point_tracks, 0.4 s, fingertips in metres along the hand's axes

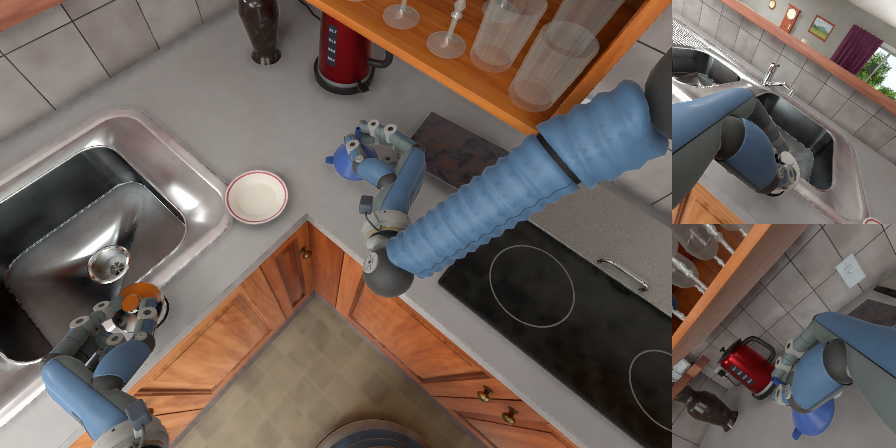R 54 -181 734, -53 -63 57, 84 -48 26, 10, tips 26 55 198, 43 89 200, 11 92 199, -18 68 90. L -360 148 607, 0 -57 82, 100 3 3, 12, tips 26 -48 198, 28 -100 200, 11 -72 101, -19 -69 90. Camera 726, 4 -43 -90
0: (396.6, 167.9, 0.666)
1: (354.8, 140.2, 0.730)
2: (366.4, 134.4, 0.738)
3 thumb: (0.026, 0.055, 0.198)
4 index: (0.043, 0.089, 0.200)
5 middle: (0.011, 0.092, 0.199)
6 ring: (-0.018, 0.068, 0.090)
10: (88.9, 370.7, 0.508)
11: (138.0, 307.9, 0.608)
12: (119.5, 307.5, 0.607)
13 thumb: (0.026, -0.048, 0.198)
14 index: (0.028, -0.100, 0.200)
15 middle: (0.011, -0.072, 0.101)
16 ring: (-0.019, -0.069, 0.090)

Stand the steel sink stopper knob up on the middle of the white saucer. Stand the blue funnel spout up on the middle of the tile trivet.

0: (436.0, 162.9, 0.667)
1: (397.3, 132.1, 0.736)
2: (405.3, 129.0, 0.740)
3 thumb: (0.027, 0.067, 0.196)
4 index: (0.041, 0.082, 0.198)
5 middle: (0.010, 0.088, 0.198)
10: (139.6, 306.2, 0.547)
11: (180.2, 258.0, 0.646)
12: (169.6, 256.7, 0.646)
13 thumb: (0.027, -0.059, 0.196)
14 index: (0.030, -0.089, 0.197)
16 ring: (-0.019, -0.069, 0.089)
